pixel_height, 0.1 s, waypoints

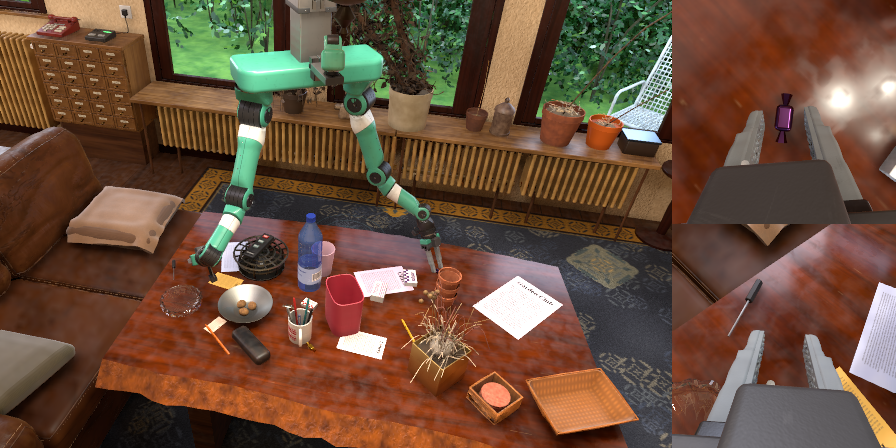R -469 1295 1512, -41 64 65, 85 2 52, 34. L 484 1395 1632, 32 88 -37, -75 0 -66, 34. Base. Camera 1417, 3 59 81, 100 -5 0

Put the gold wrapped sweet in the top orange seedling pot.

R195258122500500500500 L436268018501500501500
